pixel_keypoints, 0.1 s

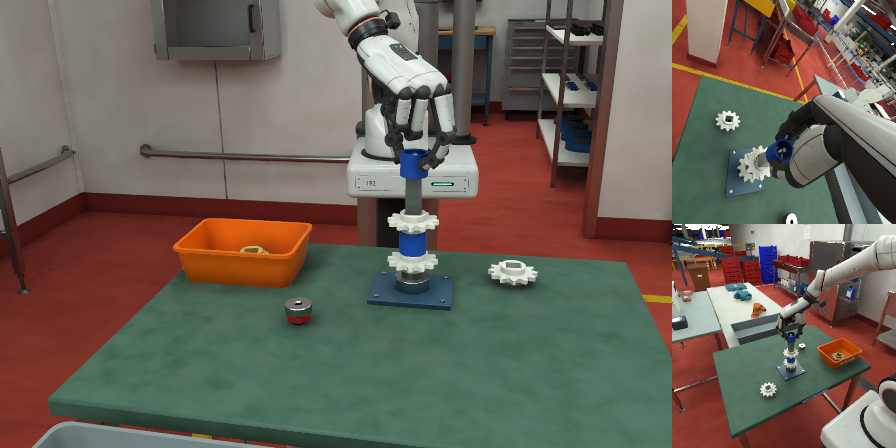R 129 -112 1066, 2 94 35, 74 22 -63, 37, tips 21 36 176, 34 93 178, 8 94 177, -14 61 80, -31 59 73. Base. Camera 517, -2 -94 -35

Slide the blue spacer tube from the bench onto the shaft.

R580299505568406500588412509t502523494i498488497m500489496r500500500l501500500 B500500500
